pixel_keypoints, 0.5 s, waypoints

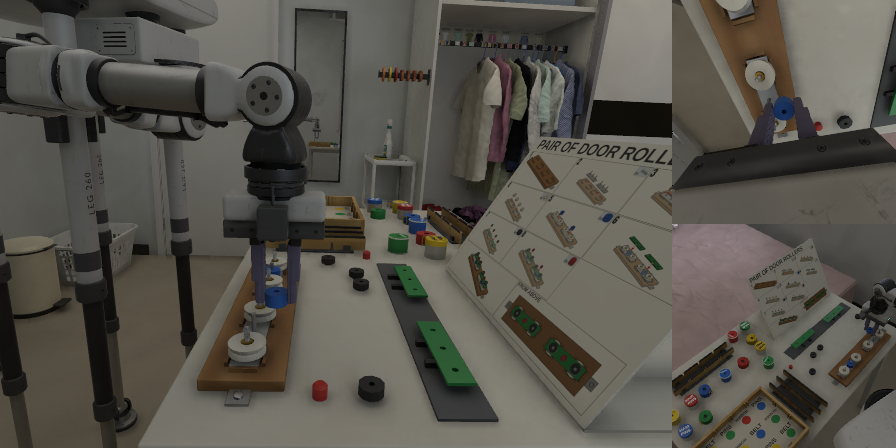R -72 81 476, -4 97 25, 100 2 5, 27. Base. Camera 274, 4 -97 -25

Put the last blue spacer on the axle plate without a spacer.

R420459487413606487429607484 B500500500
